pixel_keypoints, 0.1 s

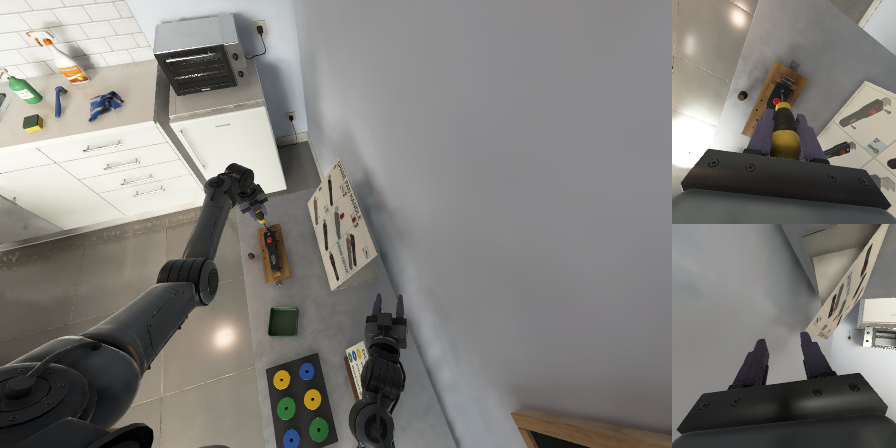R 143 205 705, 25 -52 82, -95 4 31, 46. L -282 -37 966, 3 49 87, 83 -50 25, 30. Base. Camera 1013, 0 -50 -87

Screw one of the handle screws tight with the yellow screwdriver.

R548672500 L412456500425482496420486504 B500500500
